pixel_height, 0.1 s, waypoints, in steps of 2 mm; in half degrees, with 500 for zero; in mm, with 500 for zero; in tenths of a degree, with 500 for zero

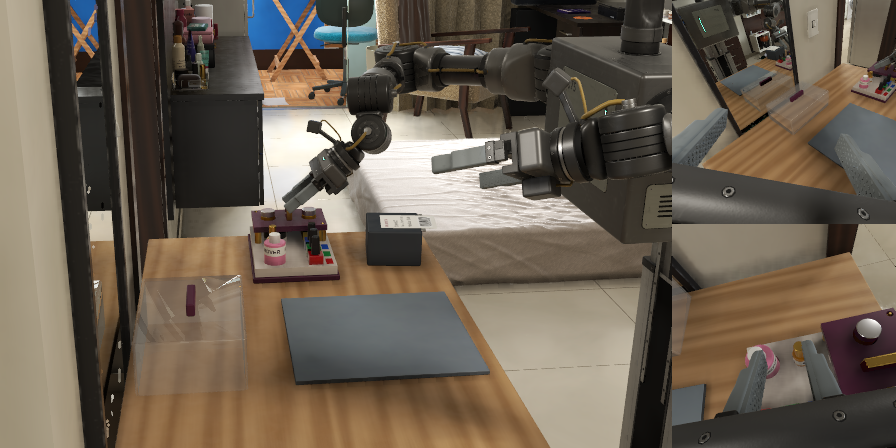R -84 599 1767, -76 64 -10, -13 0 99, 36. L 163 333 1102, -80 32 50, 59 38 71, 110. Base. Camera 1577, 0 34 94, 100 -1 0

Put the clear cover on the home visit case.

R281208488500500495540 L467171622500500500500 B500500500
